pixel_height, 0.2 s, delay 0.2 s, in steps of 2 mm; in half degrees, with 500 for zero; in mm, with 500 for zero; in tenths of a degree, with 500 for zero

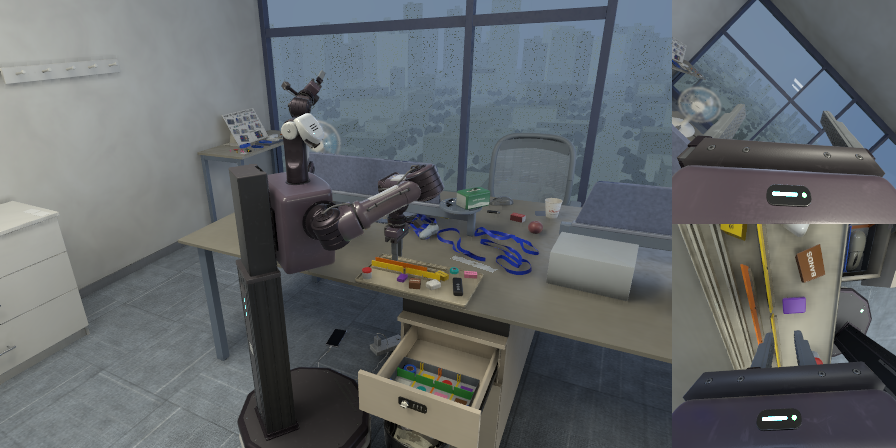R 190 778 1565, 0 100 -1, -51 -1 -86, 28. L -101 180 1941, 21 -30 93, 66 -65 -36, 110. Base. Camera 1179, -2 38 93, 100 5 0

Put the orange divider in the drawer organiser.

R391248198501500500500 L312083499500500500500 B500500500
